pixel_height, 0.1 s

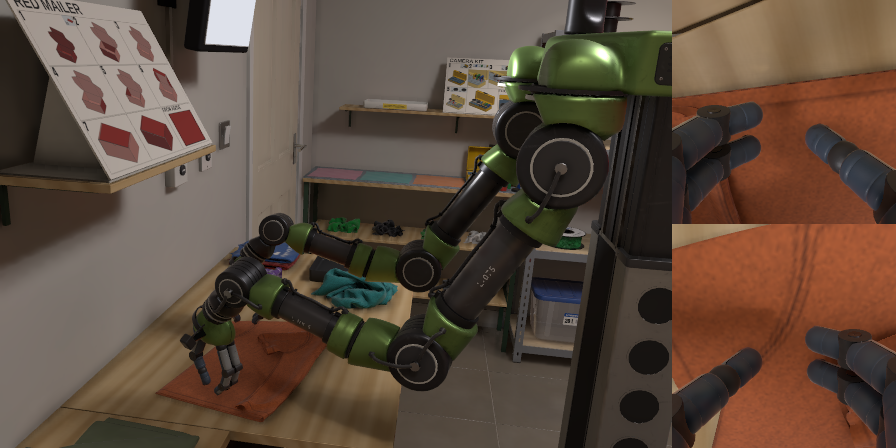R -193 628 1399, 0 100 0, 100 0 5, 27, tips 0 -22 146, 12 21 146, -12 22 147. L -212 628 1085, 0 100 -1, -83 0 56, 26, tips 0 22 146, 12 -21 147, -12 -21 146. Base. Camera 678, 1 27 96, 100 -4 0

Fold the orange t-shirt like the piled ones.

R242308067500500500499t500500500i500500500m500500500 L209371067500500500499t500500500i500500500m500500500 B500500500
